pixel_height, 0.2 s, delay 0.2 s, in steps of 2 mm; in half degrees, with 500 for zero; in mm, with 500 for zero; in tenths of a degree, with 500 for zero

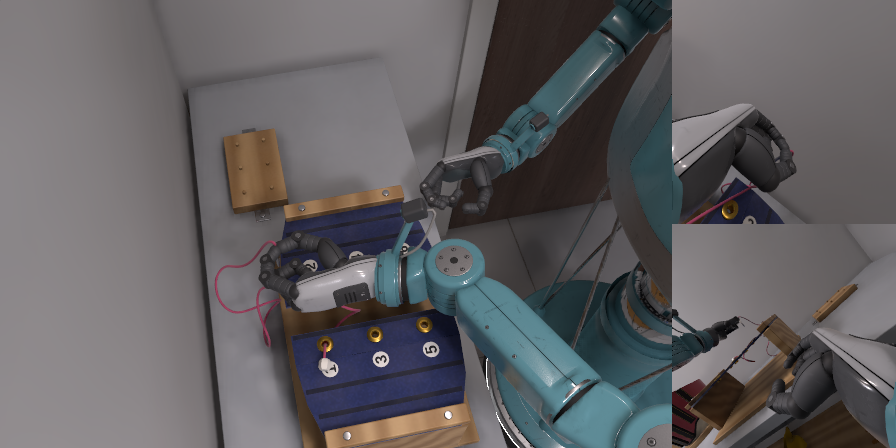R 153 860 540, -20 0 -98, -98 0 20, 12, tips 18 28 107, 17 66 108, 6 44 74. L -98 702 395, -72 19 66, 68 0 74, 0, tips 18 -39 107, 19 -49 108, 7 -45 63. Base. Camera 1674, -2 85 52, 100 3 0

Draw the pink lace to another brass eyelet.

R452213407500500500501t500500500i500500500m500500500 L280257481499502498501t503484489i504515489m500500501
